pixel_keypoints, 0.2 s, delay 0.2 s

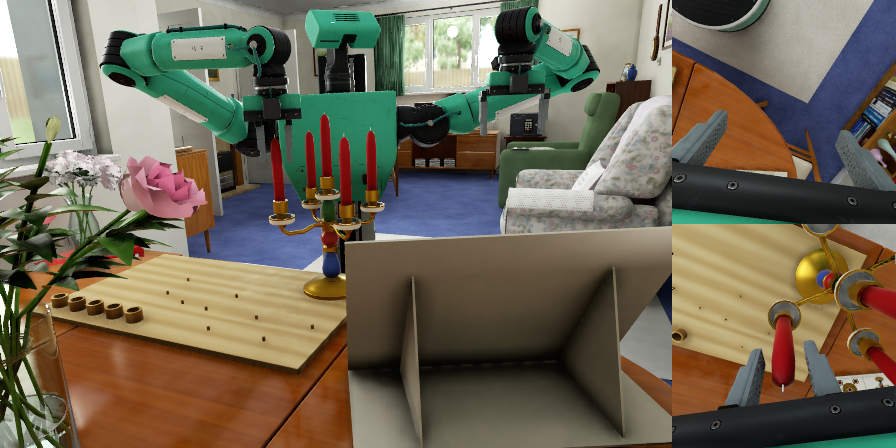R -120 -135 945, 5 97 25, 99 -7 8, 40. L 384 -206 1024, 4 96 26, 99 -2 -11, 110. Base. Camera 427, -5 -96 -26

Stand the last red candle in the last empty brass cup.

R433287493421381493455379493 L677272500 B500500500
